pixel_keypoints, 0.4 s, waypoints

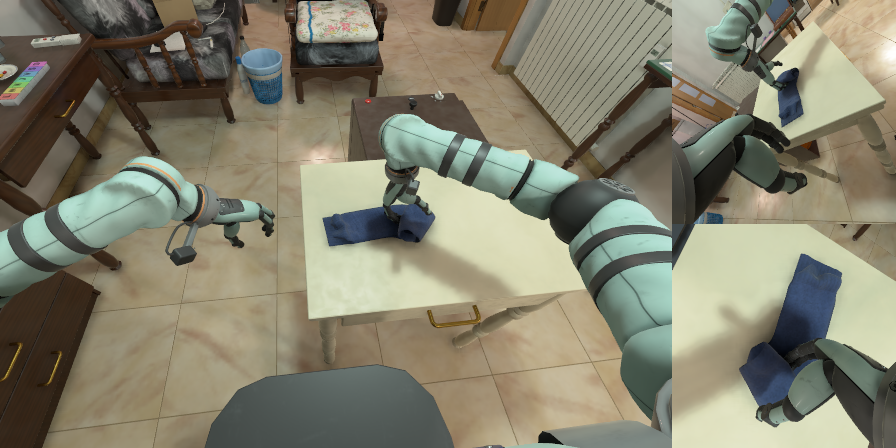R 172 -18 631, 70 56 44, -65 24 72, 61, tips 13 3 104, 17 76 105, 3 77 104. L -156 24 532, -1 56 83, -84 44 -31, 40, tips 12 -13 105, 18 -66 106, 3 -66 105. Base. Head -6 49. Camera 1355, 1 -55 -83

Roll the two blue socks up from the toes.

R556417428593477475561478461t500499500i500500500m500499501 L399457500400530499433506502t500500501i500500500m500500500 B500501500
